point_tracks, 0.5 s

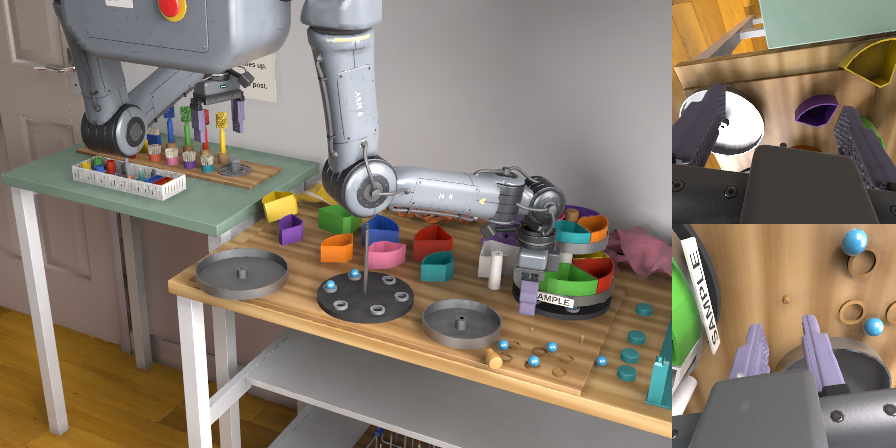R 357 147 1547, -1 91 41, -30 39 -87, 31. L -261 -206 1856, -1 91 40, 73 -27 63, 94. Base. Camera 830, 1 -91 -41
0: (533.8, 243.8, 1.498)
1: (528.4, 295.6, 1.569)
2: (525.6, 308.6, 1.525)
10: (215.5, 77.5, 1.807)
11: (238.6, 125.4, 1.892)
12: (196.9, 135.7, 1.820)
base: (0.000, 0.000, 0.000)

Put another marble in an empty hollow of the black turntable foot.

0: (596.4, 269.6, 1.426)
1: (589.7, 322.9, 1.497)
2: (584.6, 336.7, 1.454)
10: (215.6, 77.4, 1.808)
11: (238.6, 125.4, 1.892)
12: (196.9, 135.7, 1.820)
